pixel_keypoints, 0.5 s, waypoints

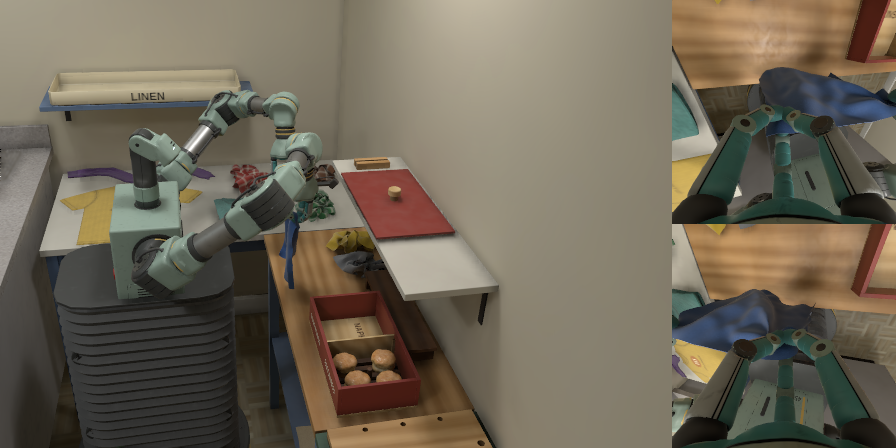R -104 -21 1838, -10 72 69, -31 63 -71, 0, tips 0 -5 148, 5 2 148, -6 6 149. L -146 -110 1995, 2 97 25, 68 17 -72, 0, tips 0 4 147, 6 -4 148, -7 -6 148. Base. Camera 1156, 4 -87 -49

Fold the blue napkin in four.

R451439497453480502446499488t500525483i470484475m531479474 L437386497445447491434444503t500476484i472516476m529519476 B500500500
